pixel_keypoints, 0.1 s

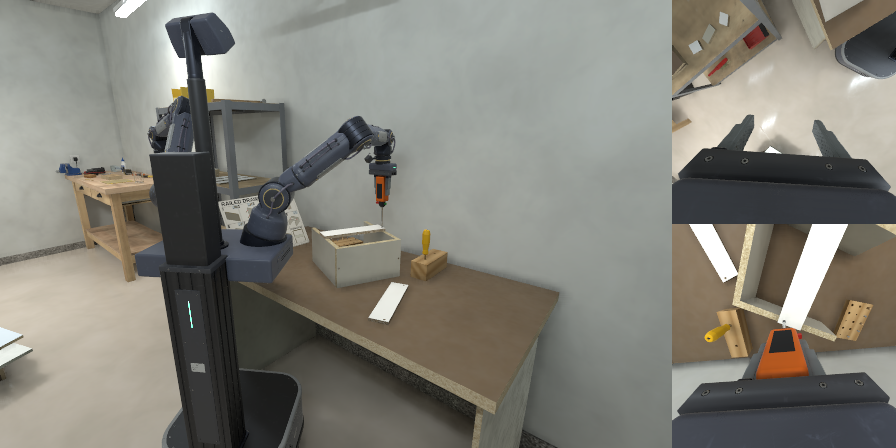R 197 -136 1443, 2 96 26, -73 -16 66, 42. L -812 -205 1627, -5 92 39, 21 39 -90, 84. Base. Camera 597, -1 -96 -27

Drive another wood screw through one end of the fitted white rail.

R545415502550459505540457499 L327398500328440500333430500 B500500500
